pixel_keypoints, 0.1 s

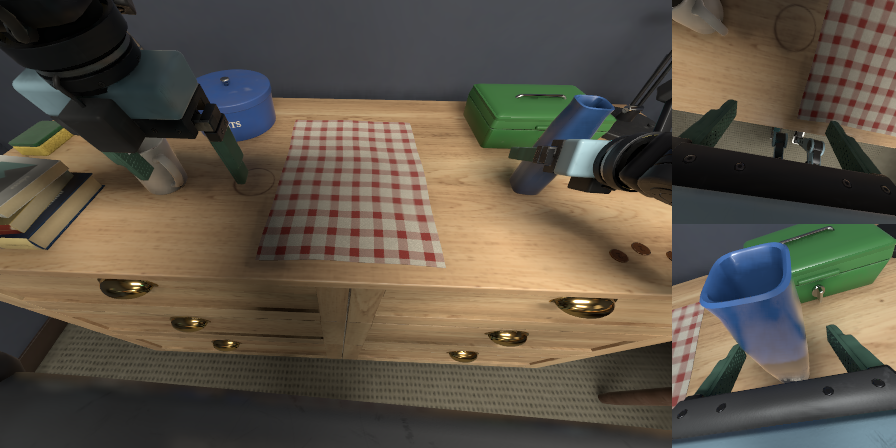R 376 -122 424, 7 -33 94, 100 8 -5, 100. L -174 -64 286, 2 43 90, 100 5 -4, 110. Base. Head 4 53. Camera 1200, 0 -61 -79

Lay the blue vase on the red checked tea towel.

R780405500687394498733398502 L263264501 E500500
